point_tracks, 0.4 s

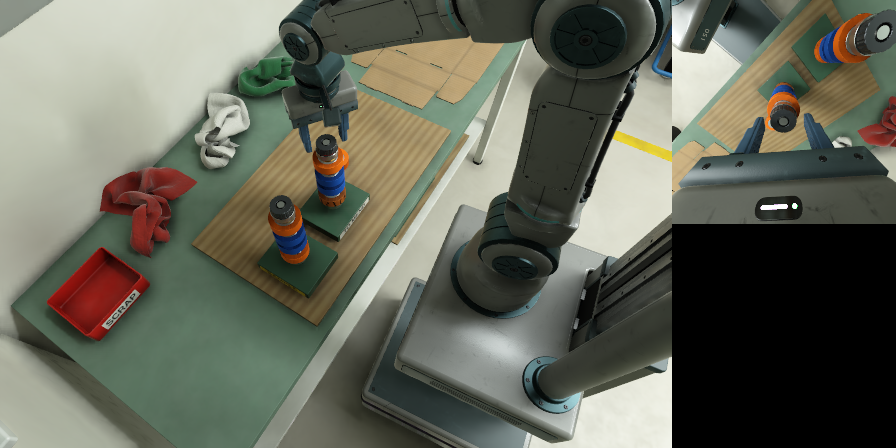R -19 -152 800, 6 49 87, -94 32 -12, 56. Base. Camera 1693, -6 -49 -87
0: (318.0, 87.2, 0.695)
1: (344.2, 131.4, 0.804)
2: (304.0, 144.2, 0.796)
base: (0.000, 0.000, 0.000)

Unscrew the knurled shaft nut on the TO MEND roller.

0: (318.5, 91.7, 0.704)
1: (344.3, 134.8, 0.813)
2: (304.6, 147.5, 0.804)
